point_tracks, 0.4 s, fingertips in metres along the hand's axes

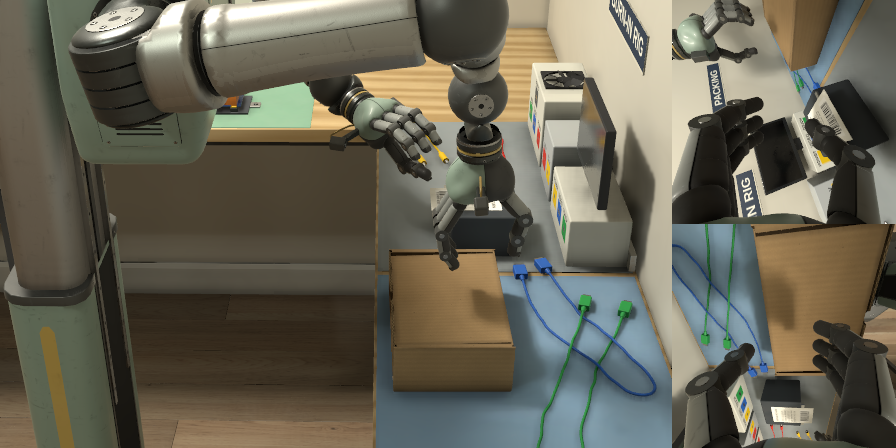R 204 34 1515, 9 86 51, -100 7 6, 68, tips 0 -44 145, 23 41 147, 0 41 146, -23 42 147. L 140 -106 1755, 64 58 -51, 8 61 79, 49, tips 0 34 145, 23 -32 146, 0 -32 147, -23 -32 146. Base. Camera 943, -2 -86 -50
0: (479.1, 171.2, 1.454)
1: (512.9, 244.9, 1.512)
2: (449.5, 249.2, 1.518)
3 thumb: (0.000, -0.044, 0.145)
4 index: (0.023, 0.041, 0.147)
5 middle: (0.000, 0.041, 0.146)
6 ring: (-0.023, 0.042, 0.147)
10: (373.1, 118.1, 1.817)
11: (422.1, 171.2, 1.782)
12: (421.3, 143.4, 1.728)
13 thumb: (0.000, 0.034, 0.145)
14 index: (0.023, -0.032, 0.146)
15 middle: (0.000, -0.032, 0.147)
16 ring: (-0.023, -0.032, 0.146)
base: (0.000, 0.000, 0.000)

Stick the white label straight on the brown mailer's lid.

0: (495.2, 167.1, 1.446)
1: (535.3, 238.5, 1.501)
2: (471.7, 247.2, 1.510)
3 thumb: (0.000, -0.045, 0.145)
4 index: (0.023, 0.042, 0.147)
10: (351.8, 126.8, 1.831)
11: (402.5, 179.4, 1.808)
12: (415.5, 145.3, 1.770)
15 middle: (0.000, -0.033, 0.146)
